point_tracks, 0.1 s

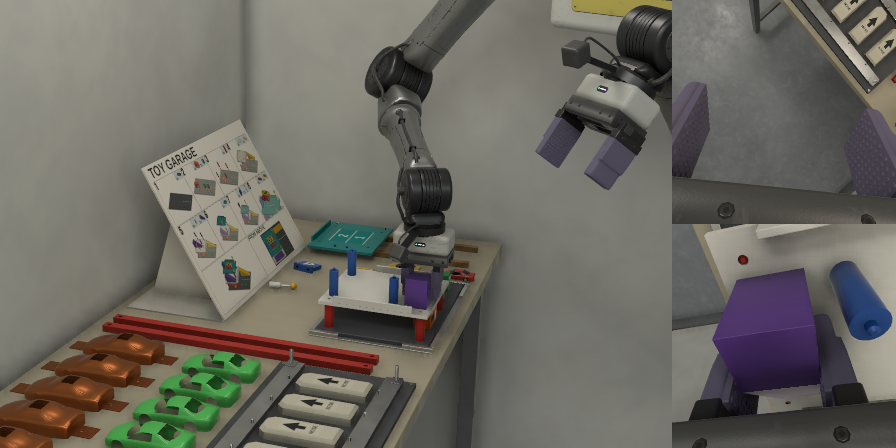R 146 108 1727, -1 95 32, -95 -11 29, 37. L 285 -73 1208, -55 83 6, -36 -30 89, 94. Base. Camera 724, 2 -95 -31
0: (423.8, 219.4, 1.688)
1: (437.3, 288.5, 1.719)
2: (404.5, 284.1, 1.736)
10: (632.0, 76.4, 1.201)
11: (548.9, 150.2, 1.259)
12: (603.4, 173.5, 1.158)
base: (0.000, 0.000, 0.000)

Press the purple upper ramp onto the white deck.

0: (423.5, 228.4, 1.694)
1: (433.9, 296.7, 1.726)
2: (406.9, 292.9, 1.740)
10: (632.7, 76.3, 1.201)
11: (549.6, 150.3, 1.258)
12: (604.2, 173.5, 1.157)
